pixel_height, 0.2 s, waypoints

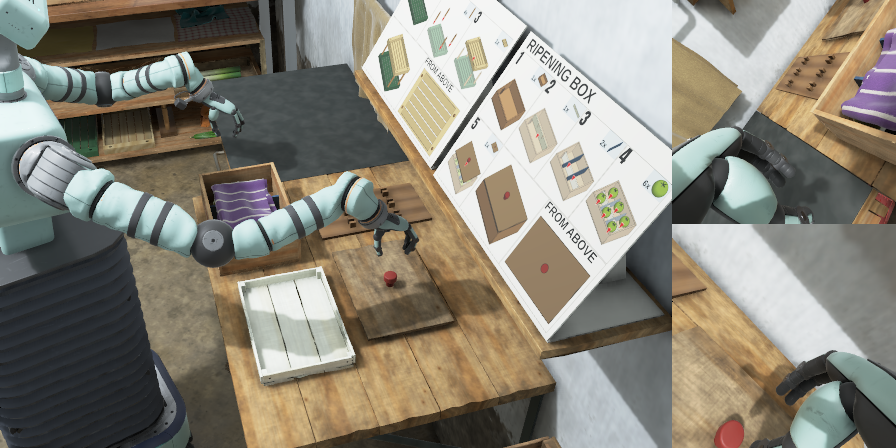R 122 1027 1178, 0 100 0, 97 0 24, 46, tips 12 10 104, 18 69 105, 3 69 106. L -287 998 1609, 0 100 0, -100 0 -6, 30, tips 12 -18 105, 18 -60 105, 3 -61 105. Base. Camera 1149, 0 63 78, 100 0 0

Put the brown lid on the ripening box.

R392253108500500500499t500500500i500500500 L226132151500500500501t500500500i500500500m500500500 B500500500
